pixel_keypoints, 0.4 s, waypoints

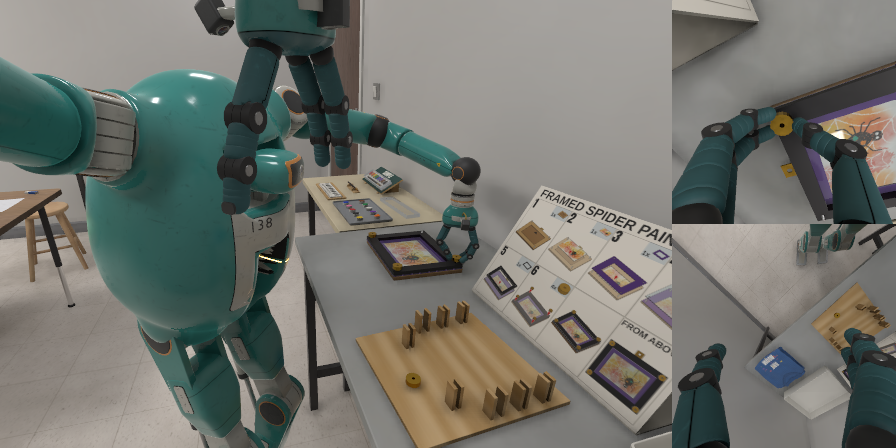R -34 -46 306, 0 93 37, 42 -34 84, 126, tips 0 -75 146, 12 74 147, -12 74 147. L 330 87 1017, 1 94 35, -98 -6 19, 16, tips 0 17 145, 12 -17 146, -12 -17 146. Base. Camera 1264, -1 -93 -37

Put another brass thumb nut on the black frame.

R450168501i500500500m500500500 L623484501614544502622547498t500488496i500508498m500512496 B500500500
